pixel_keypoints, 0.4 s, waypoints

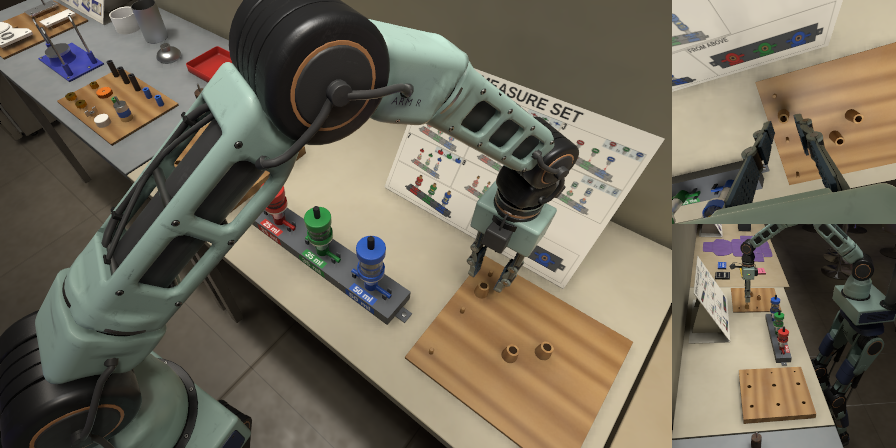R 267 85 749, 6 62 78, 75 49 -45, 38. Base. Camera 1587, -6 -62 -78

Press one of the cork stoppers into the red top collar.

R666514511634561510664588510
